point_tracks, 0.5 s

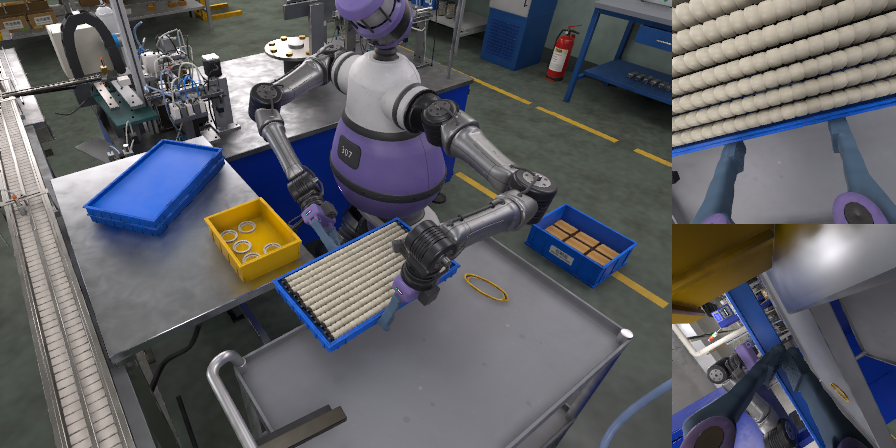R -1 63 1082, 40 75 -53, 54 27 80, 0. L 144 178 938, -10 67 74, 81 -38 45, 100. Camera 1699, 0 -77 -64
0: (315.6, 212.3, 1.145)
1: (332.1, 248.3, 1.074)
2: (336.6, 250.2, 1.090)
10: (417.5, 274.9, 0.850)
11: (424.8, 295.5, 0.965)
12: (382.3, 322.6, 0.911)

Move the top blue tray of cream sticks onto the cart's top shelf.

0: (328.1, 230.6, 1.164)
1: (343.7, 269.7, 1.100)
2: (347.7, 271.0, 1.116)
10: (421.7, 308.0, 0.892)
11: (425.4, 319.8, 1.012)
12: (383.9, 345.9, 0.960)
